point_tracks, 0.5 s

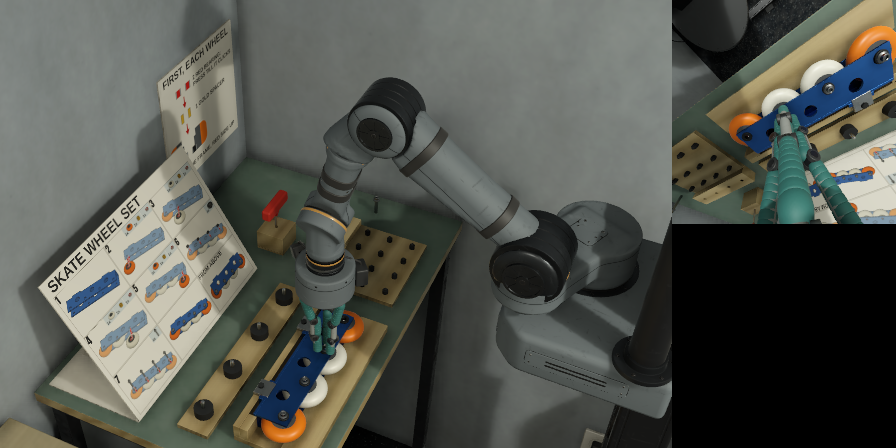R -20 213 1643, -1 75 66, -26 63 -73, 11. Base. Camera 1304, 1 -75 -66
0: (324.1, 295.4, 1.564)
1: (326.3, 336.4, 1.654)
2: (321.5, 349.1, 1.631)
base: (0.000, 0.000, 0.000)

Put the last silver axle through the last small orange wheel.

0: (324.0, 292.7, 1.560)
1: (326.7, 333.0, 1.652)
2: (321.2, 347.9, 1.626)
